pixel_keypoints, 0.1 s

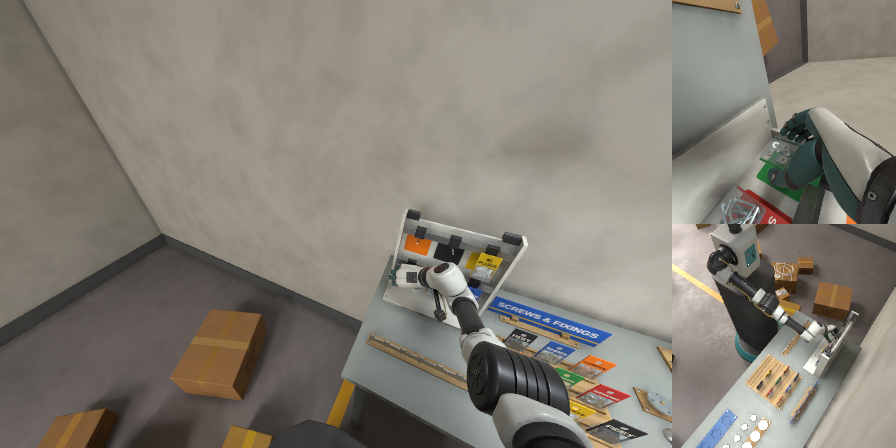R 260 211 834, 28 24 93, -96 0 29, 57, tips 15 11 124, 21 82 125, 4 83 126, -12 83 122, -28 85 110. Base. Camera 750, 0 -80 -60

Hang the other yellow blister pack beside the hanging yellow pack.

R570585497582587495557584499t500500500i500501500m500500500r500500500l500501500 B500500500
